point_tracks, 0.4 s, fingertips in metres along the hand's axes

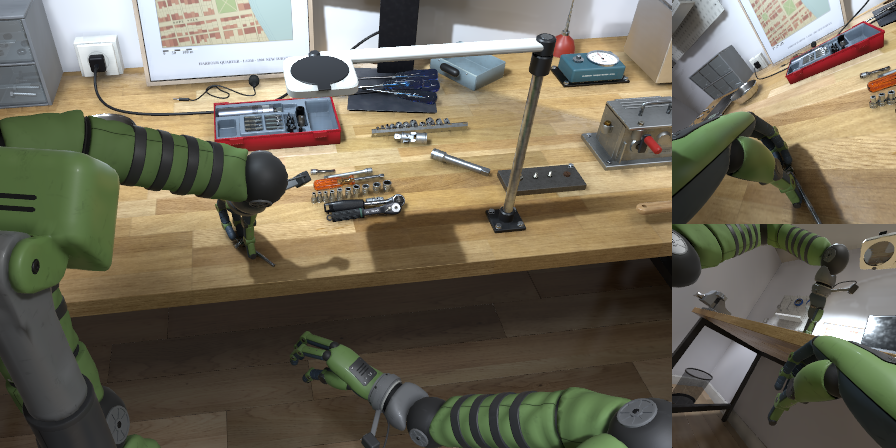R -55 255 1183, -66 14 74, -43 -87 -22, 26, tips 15 21 147, 23 62 144, 6 61 143. L -163 30 1189, -3 72 69, 57 58 -58, 38, tips 15 -14 147, 23 -65 143, 6 -68 143. Camera 1628, 0 -75 -66
0: (349.7, 368.9, 1.094)
1: (309.6, 378.2, 1.188)
2: (298.0, 356.7, 1.178)
3 thumb: (0.015, 0.021, 0.147)
4 index: (0.023, 0.062, 0.144)
5 middle: (0.006, 0.061, 0.143)
10: (238.3, 188.7, 1.106)
11: (251.1, 249.9, 1.172)
12: (235.1, 230.4, 1.206)
13 thumb: (0.015, -0.014, 0.147)
14 index: (0.023, -0.065, 0.143)
15 middle: (0.006, -0.068, 0.143)

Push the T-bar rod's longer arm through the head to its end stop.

0: (345.3, 372.8, 1.072)
1: (295.0, 361.2, 1.159)
2: (287.7, 341.4, 1.136)
3 thumb: (0.015, 0.020, 0.147)
4 index: (0.023, 0.061, 0.144)
5 middle: (0.006, 0.062, 0.144)
10: (236.3, 186.6, 1.110)
11: (247.5, 245.7, 1.179)
12: (235.6, 231.1, 1.205)
13 thumb: (0.015, -0.021, 0.147)
14 index: (0.023, -0.058, 0.142)
15 middle: (0.006, -0.062, 0.142)
